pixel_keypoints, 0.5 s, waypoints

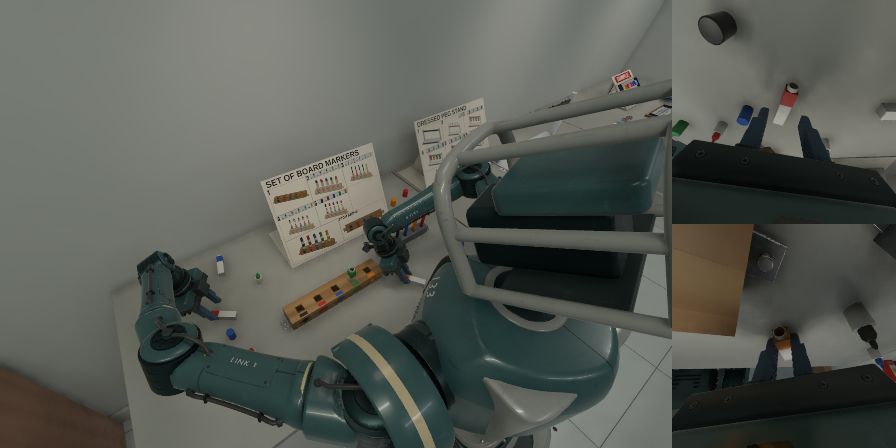R 224 167 952, 54 72 44, 35 -67 66, 19. L -340 234 837, 36 64 68, -7 -71 70, 42. Base. Camera 811, 0 -71 -71

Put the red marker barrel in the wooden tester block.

R562528414561566470564555457 L348592500 B500500500
